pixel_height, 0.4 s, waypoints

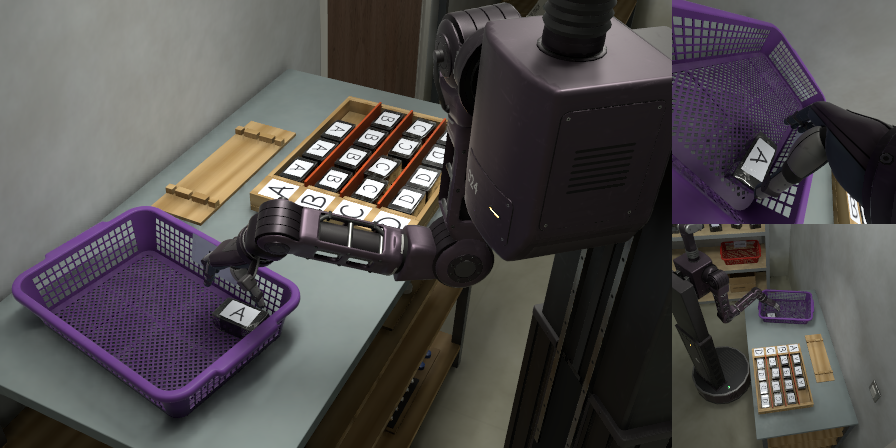R -158 834 913, 4 99 11, -86 -3 51, 81, tips 13 -12 102, 17 88 105, 3 91 104, -11 92 101, -23 90 84. Base. Camera 924, 0 61 79, 100 -1 0

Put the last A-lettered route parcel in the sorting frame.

R232301069500499500500t500499500i500503499m500500500r500499500l500501499 B500500500
